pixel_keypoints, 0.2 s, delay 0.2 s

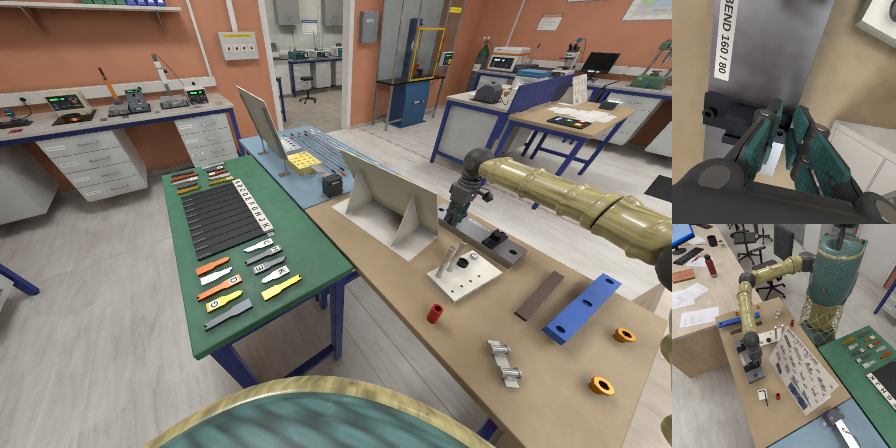R 458 -26 870, 0 75 66, -83 37 -41, 16. Base. Camera 611, 0 -75 -66

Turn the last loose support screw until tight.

R629448504619486501615489506 B500500500
